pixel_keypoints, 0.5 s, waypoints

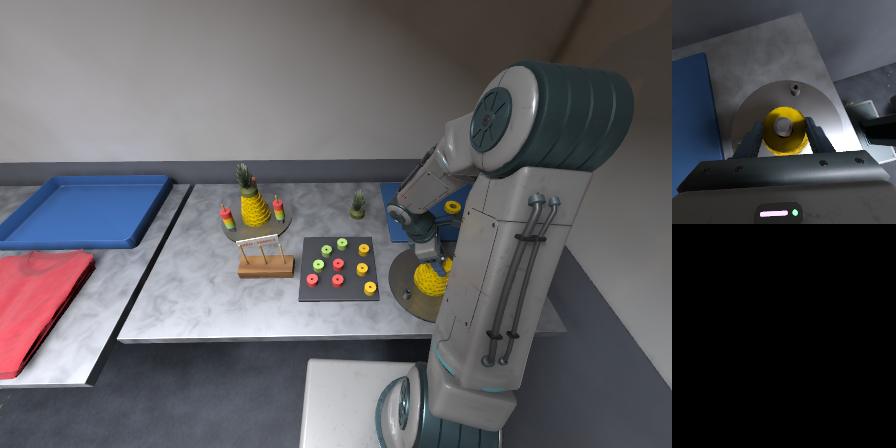R 280 100 718, 55 64 54, -21 73 -65, 58. Base. Camera 715, 0 -67 -75

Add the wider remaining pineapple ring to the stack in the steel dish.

R586512498602533505604576491
